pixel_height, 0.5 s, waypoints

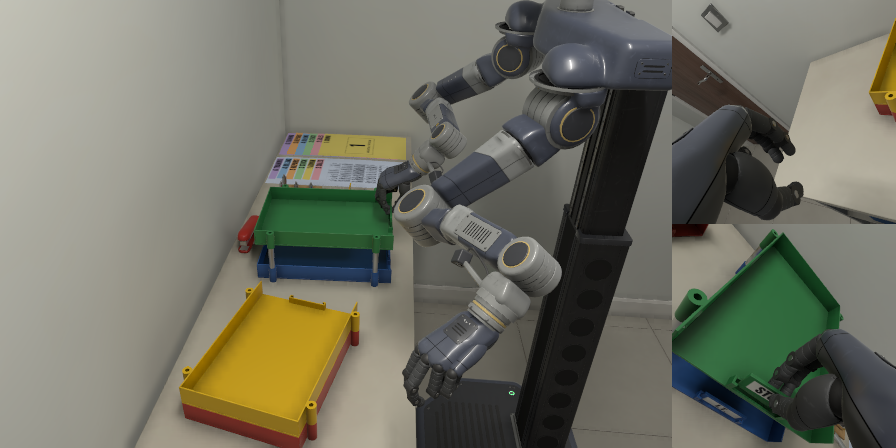R 143 714 1268, -4 98 17, -100 -5 7, 0, tips 15 39 124, 24 53 125, 7 53 125, -10 43 56, -22 42 51. L 140 647 592, -15 99 -9, 86 17 48, 28, tips 15 -25 124, 24 -68 125, 6 -69 125, -10 -40 66, -22 -39 60. Base. Camera 868, 0 52 86, 100 0 0

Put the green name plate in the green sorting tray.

R389209152491495501500t501511496i499495498m499494497r500499500l501500500 L428390222t500500500i500500500m500500500l500500500 B500500500
